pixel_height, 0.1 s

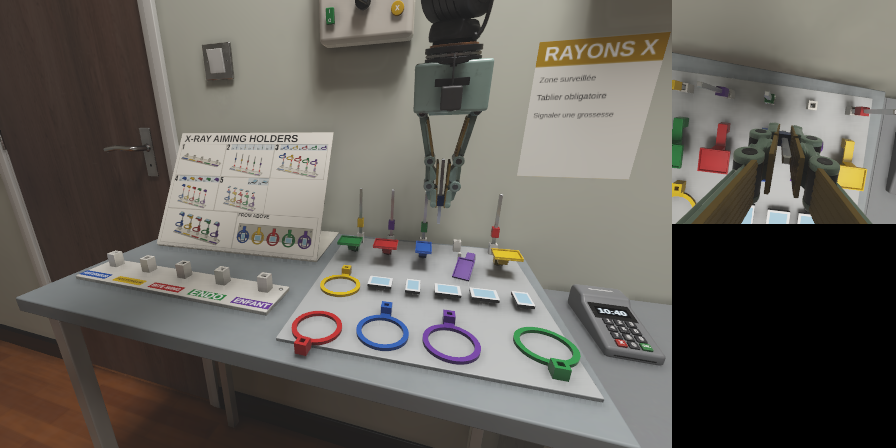R 211 139 610, 6 99 15, 96 -2 -27, 12. Camera 284, 0 31 95, 100 1 0

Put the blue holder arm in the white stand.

R422183172498500502488
